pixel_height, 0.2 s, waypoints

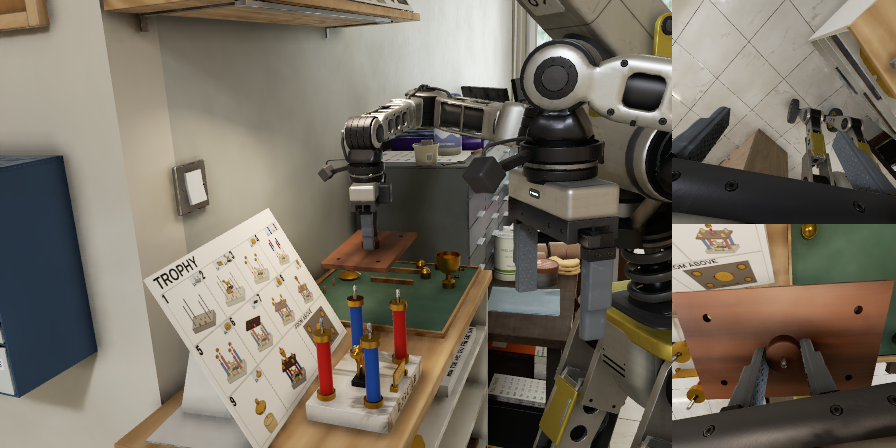R 46 332 1132, 1 100 4, 22 -5 97, 34. L 196 230 542, 0 100 0, -18 0 98, 110. Base. Camera 535, -2 25 97, 100 6 0

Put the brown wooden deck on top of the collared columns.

R367244209498500500492 L555299305 B500500500
